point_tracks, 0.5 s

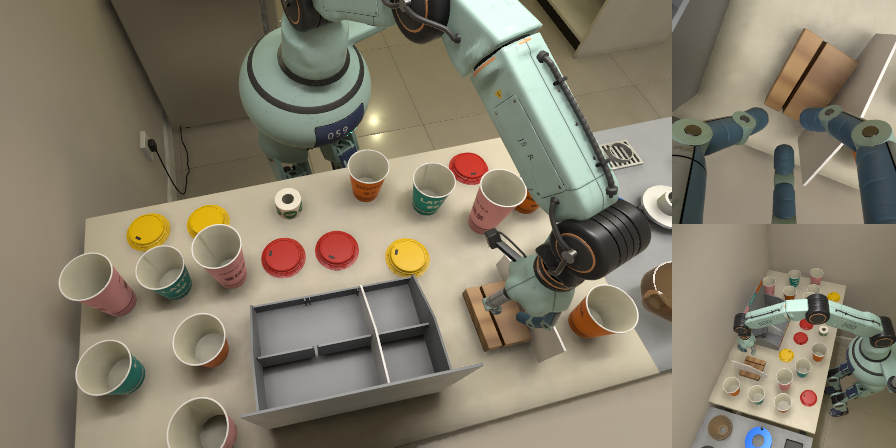R 288 134 695, -2 47 88, 98 -17 12, 30, tips 0 -23 146, 20 12 147, -20 12 146. Base. Camera 823, 0 -48 -88
0: (543.5, 278.7, 0.589)
1: (495.7, 307.4, 0.692)
2: (524.1, 301.6, 0.698)
3: (0.000, -0.023, 0.146)
4: (0.020, 0.012, 0.147)
5: (-0.020, 0.012, 0.146)
base: (0.000, 0.000, 0.000)

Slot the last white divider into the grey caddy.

0: (589.5, 264.1, 0.602)
1: (537.2, 295.4, 0.705)
2: (564.8, 289.7, 0.710)
4: (0.020, 0.012, 0.146)
